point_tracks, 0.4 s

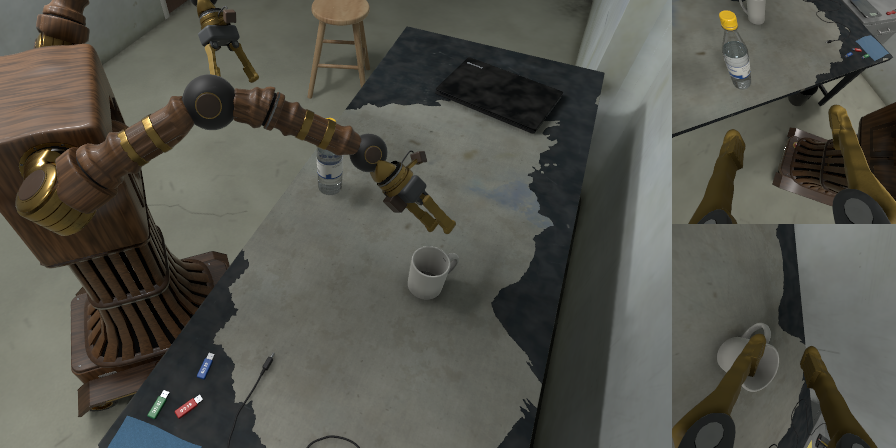R 208 -1 974, 70 64 31, 37 5 -93, 44. L -240 -346 1141, 34 93 11, -61 31 -73, 100. Camera 914, 0 -63 -77
0: (398.4, 183.3, 0.937)
1: (428.6, 221.9, 1.004)
2: (446.6, 223.3, 0.945)
10: (215.8, 28.3, 1.128)
11: (214.4, 79.8, 1.097)
12: (252.9, 75.6, 1.185)

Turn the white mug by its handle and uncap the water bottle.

0: (404.8, 189.1, 0.953)
1: (434.1, 227.0, 1.020)
2: (452.0, 228.8, 0.960)
10: (215.9, 28.4, 1.128)
11: (214.4, 79.9, 1.097)
12: (252.9, 75.6, 1.185)
